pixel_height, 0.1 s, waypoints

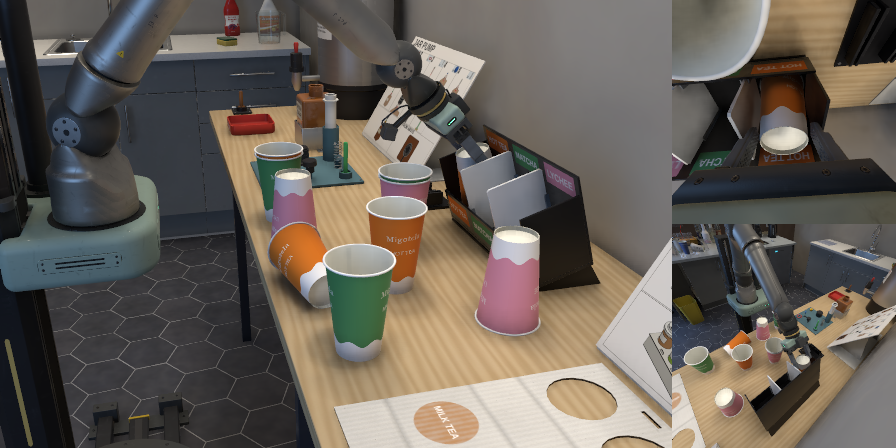R 246 356 1157, 64 75 16, -25 0 97, 71. Camera 502, 0 39 92, 100 0 0

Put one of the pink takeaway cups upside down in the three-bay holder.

R471152150500500501500
